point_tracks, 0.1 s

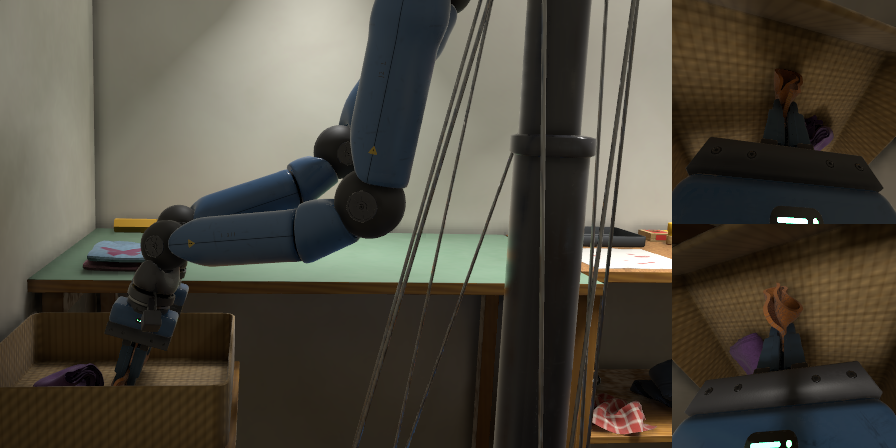R -343 215 1289, -31 94 11, 94 30 15, 9. L -323 242 1114, -31 94 11, -94 -30 -15, 8. Base. Camera 1102, 3 -99 -15
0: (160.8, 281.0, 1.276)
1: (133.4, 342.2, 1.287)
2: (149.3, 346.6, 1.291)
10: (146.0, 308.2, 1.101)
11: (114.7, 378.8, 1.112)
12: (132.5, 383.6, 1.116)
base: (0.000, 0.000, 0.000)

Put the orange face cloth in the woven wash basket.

0: (178.9, 297.6, 1.284)
1: (149.5, 357.4, 1.294)
2: (163.0, 361.7, 1.298)
10: (167.0, 327.0, 1.108)
11: (133.3, 396.0, 1.119)
12: (148.7, 400.7, 1.122)
base: (0.000, 0.000, 0.001)
